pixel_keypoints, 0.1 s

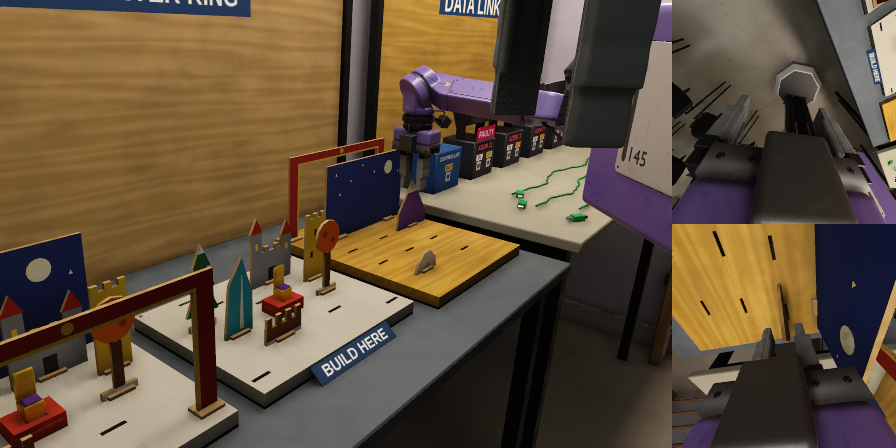R 174 -93 1299, -4 94 33, -77 -23 59, 30. L 122 -67 331, -4 94 33, -9 -33 94, 94. Base. Camera 1283, 4 -94 -33

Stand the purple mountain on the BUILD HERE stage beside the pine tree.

R580360501585443501566436501 L750076499 B500500500
